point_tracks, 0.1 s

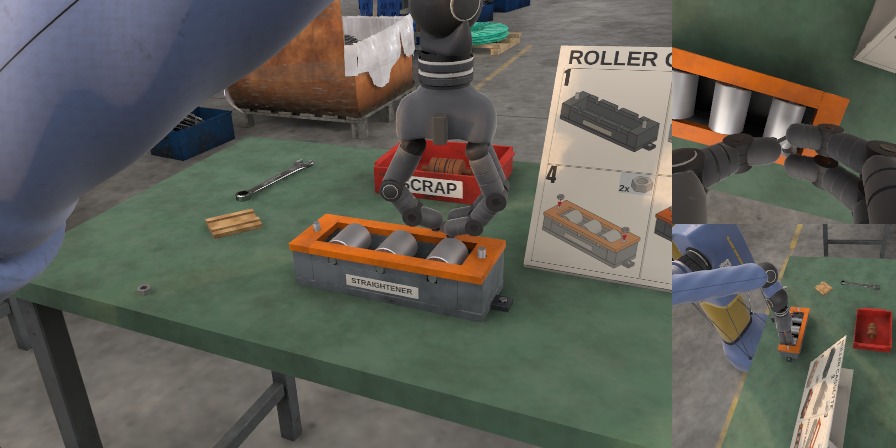R 132 5 813, 7 90 43, 96 6 -28, 3, tips 0 -14 158, 15 11 160, -15 11 160. Base. Camera 1306, -8 -90 -42
0: (444.5, 131.4, 0.762)
1: (434.7, 226.3, 0.816)
2: (453.7, 227.5, 0.809)
3: (0.000, -0.014, 0.158)
4: (0.015, 0.011, 0.160)
5: (-0.015, 0.011, 0.160)
base: (0.000, 0.000, 0.000)

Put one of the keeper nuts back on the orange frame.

0: (471.0, 132.6, 0.752)
1: (462.2, 229.3, 0.804)
2: (479.3, 229.4, 0.800)
3: (0.000, -0.010, 0.156)
4: (0.015, 0.007, 0.158)
5: (-0.015, 0.008, 0.158)
